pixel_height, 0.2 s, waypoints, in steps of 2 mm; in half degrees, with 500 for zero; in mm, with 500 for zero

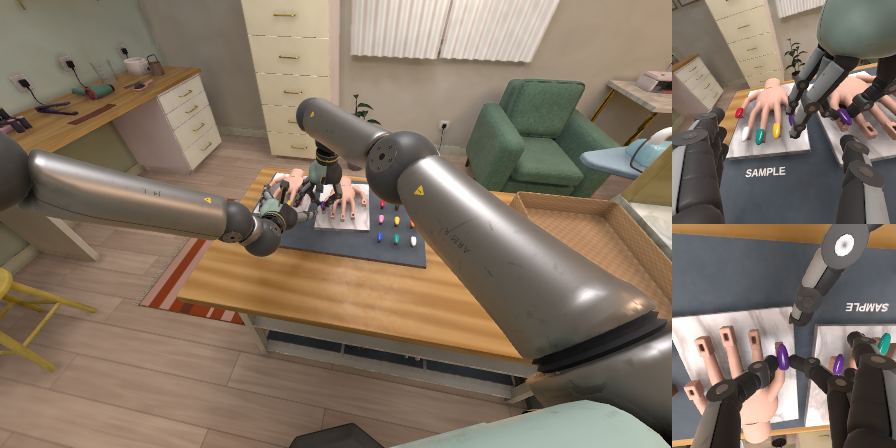R -40 514 600, -11 99 1, -99 -11 8, 9, tips 0 -15 144, 23 78 145, 0 12 146, -23 79 145. L -134 485 557, 6 41 91, 94 29 -20, 126, tips 0 76 145, 23 -74 147, 0 -74 147, -23 -74 147. Camera 1415, 0 71 70, 100 0 0

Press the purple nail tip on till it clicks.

R322201450500500500491t500505498i500500500m500493497r500500500 L288203465
